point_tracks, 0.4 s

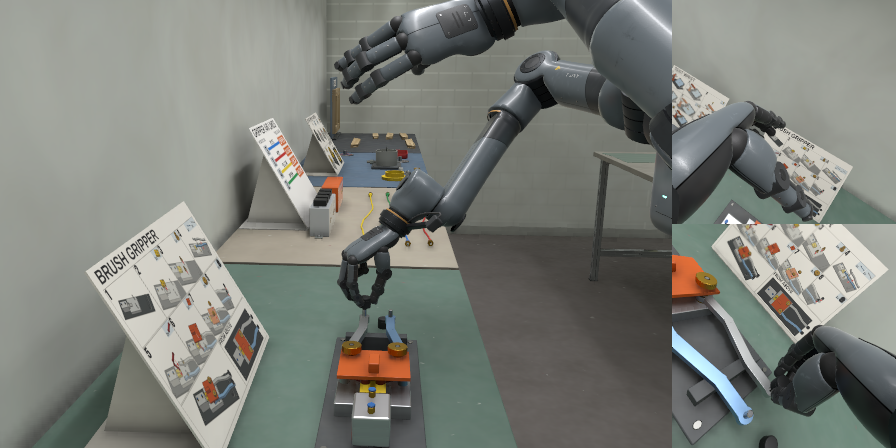R 53 137 1234, -2 98 21, -96 4 -27, 12, tips 16 29 123, 24 58 125, 6 58 124, -14 43 56. L 61 -194 828, -48 37 79, 80 -18 57, 96, tips 17 13 122, 29 -106 123, 6 -107 125, -18 -107 121. Base. Camera 505, 0 -97 -23
0: (365.7, 233.7, 1.209)
1: (371.8, 295.7, 1.238)
2: (355.4, 296.8, 1.230)
3: (0.016, 0.029, 0.123)
4: (0.024, 0.058, 0.125)
5: (0.006, 0.058, 0.124)
6: (-0.014, 0.043, 0.056)
10: (442.7, 7.5, 0.733)
11: (417.7, 65.9, 0.861)
12: (347.6, 70.3, 0.795)
13: (0.017, 0.013, 0.122)
14: (0.029, -0.106, 0.123)
15: (0.006, -0.107, 0.125)
16: (-0.018, -0.107, 0.121)
base: (0.000, 0.000, 0.000)

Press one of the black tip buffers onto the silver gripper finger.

0: (365.6, 233.8, 1.209)
1: (368.1, 296.3, 1.236)
2: (357.8, 296.9, 1.230)
3: (0.019, 0.054, 0.114)
4: (0.024, 0.045, 0.120)
5: (0.006, 0.047, 0.118)
6: (-0.013, 0.042, 0.057)
10: (443.0, 7.2, 0.733)
11: (417.9, 65.6, 0.861)
12: (347.9, 70.1, 0.795)
